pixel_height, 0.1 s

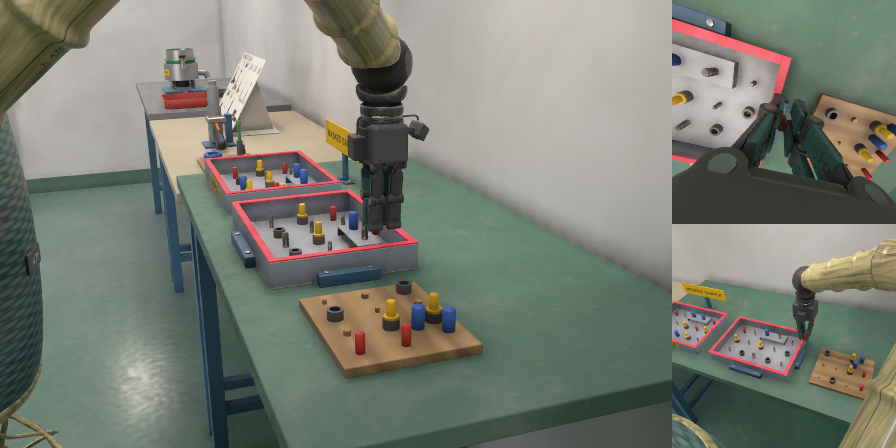R 63 328 1030, 0 100 0, 30 0 -96, 12. Camera 428, -1 31 95, 100 2 0

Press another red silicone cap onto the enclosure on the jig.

R380213092501500500498
